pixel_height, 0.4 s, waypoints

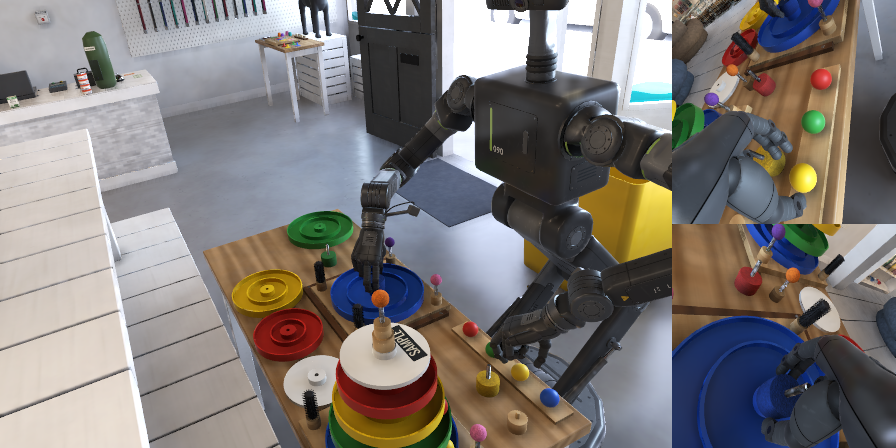R 25 782 1105, 0 100 1, -31 1 -95, 49, tips 15 15 124, 24 78 125, 6 79 125, -10 40 61, -21 39 55. L 300 783 794, 0 100 0, 90 0 -44, 47, tips 15 -16 124, 24 -77 126, 6 -78 125, -10 -40 66, -22 -39 60. Base. Camera 845, -5 48 88, 99 10 0

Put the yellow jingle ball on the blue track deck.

R375280063500394498499t500500500i500500500m500499500r500500502l500500502 L520357061500500500501t500500500i500499500m500500500r500500500l500500500 B500500500
